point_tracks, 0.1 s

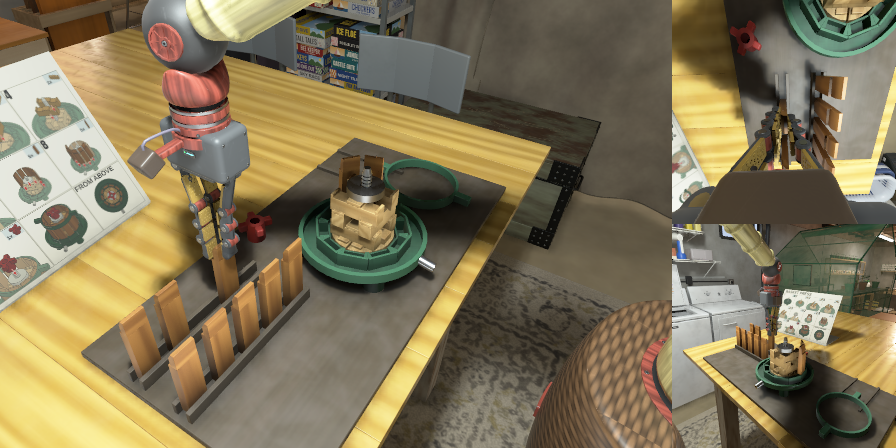R -153 24 648, -2 78 63, 84 35 -40, 9. Camera 558, 2 -78 -63
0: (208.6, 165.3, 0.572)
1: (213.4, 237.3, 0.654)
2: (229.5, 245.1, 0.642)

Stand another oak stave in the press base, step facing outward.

0: (208.0, 161.4, 0.569)
1: (215.1, 235.5, 0.648)
2: (226.3, 241.0, 0.640)
